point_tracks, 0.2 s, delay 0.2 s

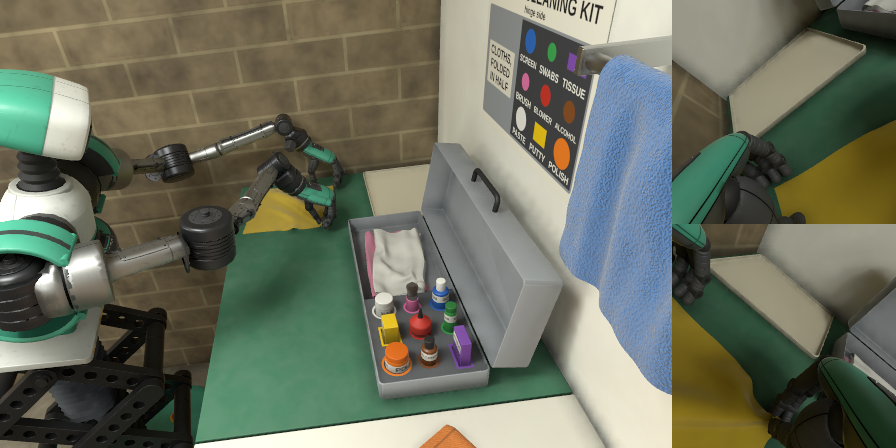R -35 -12 1277, 9 79 60, 97 -21 12, 0, tips 17 37 124, 22 51 125, 8 48 125, -13 47 121, -27 49 109. L -30 -122 1442, 7 84 53, -100 8 1, 40, tips 15 -19 124, 21 -74 125, 4 -74 125, -13 -74 121, -27 -77 109. Base. Camera 707, -10 -83 -55
0: (317.1, 181.0, 1.205)
1: (318.6, 219.2, 1.276)
2: (325.7, 217.7, 1.278)
3: (0.017, 0.037, 0.124)
4: (0.022, 0.051, 0.125)
5: (0.008, 0.048, 0.125)
6: (-0.013, 0.047, 0.121)
7: (-0.027, 0.049, 0.109)
10: (321.5, 146.8, 1.378)
11: (315.3, 184.0, 1.443)
12: (334.8, 182.4, 1.442)
13: (0.015, -0.019, 0.124)
14: (0.021, -0.074, 0.125)
15: (0.004, -0.074, 0.125)
16: (-0.013, -0.074, 0.121)
17: (-0.027, -0.077, 0.109)
base: (0.000, 0.000, 0.000)

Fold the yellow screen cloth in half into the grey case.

0: (317.1, 181.1, 1.205)
1: (318.6, 219.2, 1.276)
2: (325.8, 217.7, 1.278)
3: (0.019, 0.067, 0.109)
4: (0.019, 0.033, 0.116)
5: (0.005, 0.038, 0.120)
7: (-0.027, 0.048, 0.109)
10: (321.6, 148.0, 1.380)
11: (315.3, 185.1, 1.444)
12: (334.9, 183.6, 1.443)
13: (0.015, -0.019, 0.125)
14: (0.021, -0.075, 0.125)
17: (-0.027, -0.076, 0.109)
